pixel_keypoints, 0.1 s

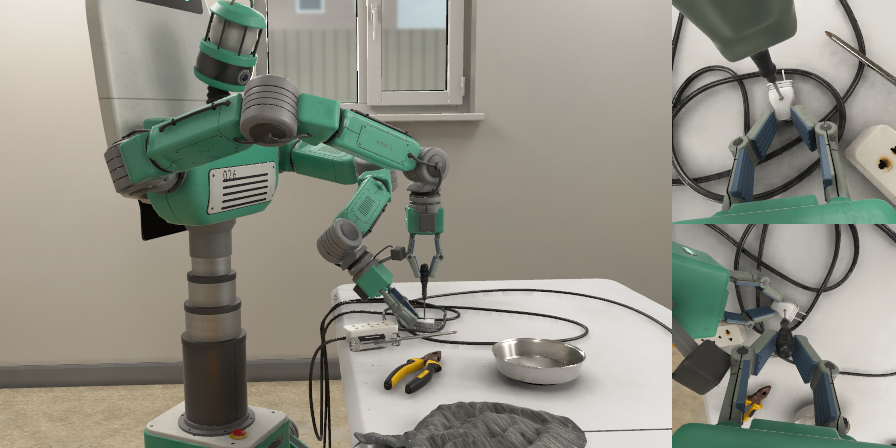R 180 97 1430, 1 99 15, 100 -1 -2, 16. L 155 193 1455, 69 73 -4, -22 15 -96, 17. Base. Camera 1168, -1 -99 -15

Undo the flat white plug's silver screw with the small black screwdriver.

R588484500582573495593570505 L534574500573640502575635498 B500500500
